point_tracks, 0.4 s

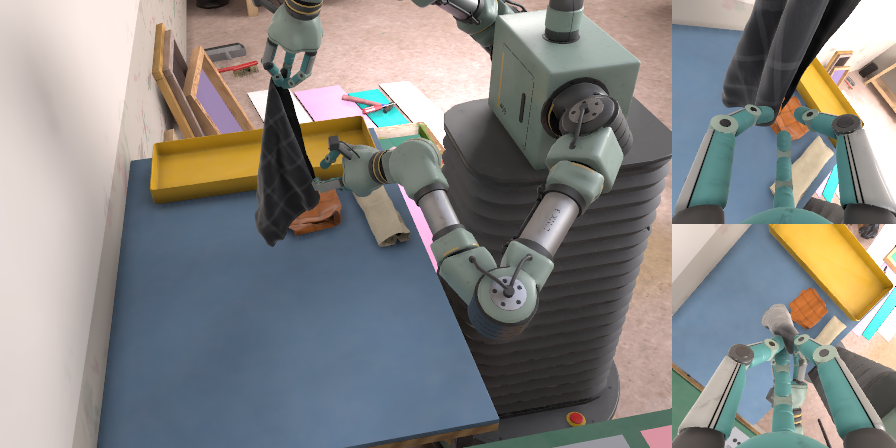R -92 -260 1209, -25 57 78, 89 -18 41, 0, tips 0 -7 148, 8 5 149, -7 1 148. L -18 -94 1330, -65 4 76, -3 -100 3, 28, tips 0 22 147, 19 -11 146, -19 -11 147. Base. Camera 961, -5 -78 -62
0: (296.9, 22.7, 1.115)
1: (278.1, 77.4, 1.204)
2: (288.5, 76.4, 1.213)
3: (0.000, -0.007, 0.148)
4: (0.008, 0.005, 0.149)
5: (-0.007, 0.001, 0.148)
10: (367.7, 168.9, 1.239)
11: (325.4, 163.0, 1.331)
12: (326.2, 187.3, 1.329)
13: (0.000, 0.022, 0.147)
14: (0.019, -0.011, 0.146)
15: (-0.019, -0.011, 0.147)
base: (0.000, 0.000, 0.000)

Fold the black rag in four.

0: (296.9, 22.6, 1.115)
1: (273.6, 77.8, 1.201)
2: (292.9, 75.9, 1.216)
3: (0.000, 0.011, 0.137)
4: (-0.017, -0.010, 0.132)
5: (0.016, -0.009, 0.131)
10: (366.4, 167.2, 1.254)
11: (323.4, 162.2, 1.344)
12: (324.6, 186.3, 1.343)
14: (0.019, -0.011, 0.147)
